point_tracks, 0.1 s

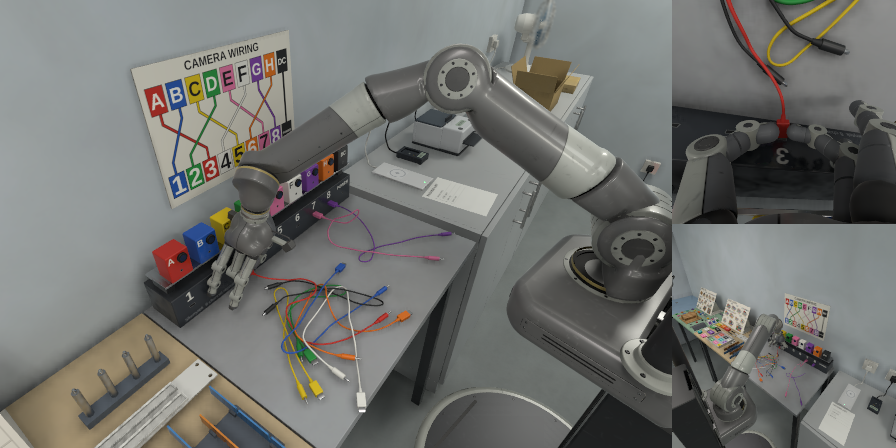R -210 112 951, -21 74 64, -45 51 -74, 9, tips 0 -18 159, 30 94 176, 0 14 161, -30 94 176. Base. Camera 1558, 1 -80 -60
0: (251.6, 233.2, 0.875)
1: (251.3, 265.9, 0.962)
2: (244.0, 273.0, 0.941)
3: (0.000, -0.018, 0.159)
4: (0.030, 0.094, 0.176)
5: (0.000, 0.014, 0.161)
6: (-0.030, 0.094, 0.176)
base: (0.000, 0.000, 0.000)

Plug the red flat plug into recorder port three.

0: (249.3, 231.6, 0.878)
1: (248.0, 265.3, 0.962)
2: (242.9, 270.2, 0.947)
3: (0.000, -0.002, 0.149)
5: (0.000, -0.011, 0.144)
6: (-0.030, 0.095, 0.176)
